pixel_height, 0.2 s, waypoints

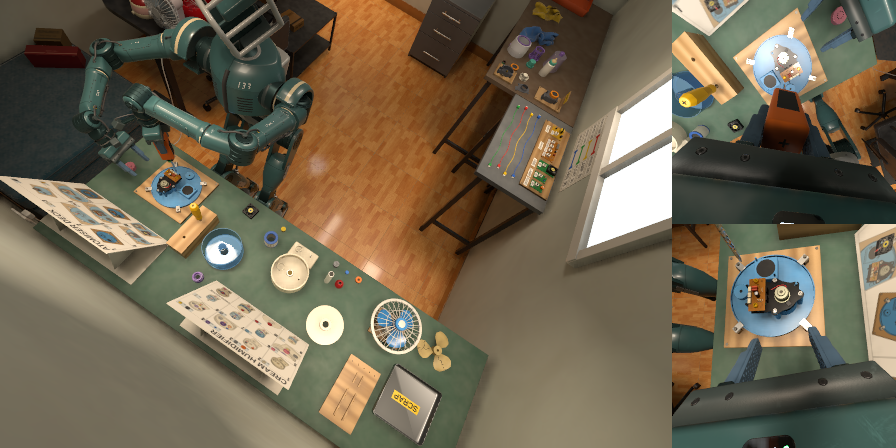R -542 1164 683, 54 81 -23, -38 -1 -93, 66. L -407 987 670, 1 100 0, -23 0 97, 42. Base. Camera 1273, 17 91 39, 98 -18 0

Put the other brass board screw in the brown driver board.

R132165107495505487500 L161146271500502501490 B500500500
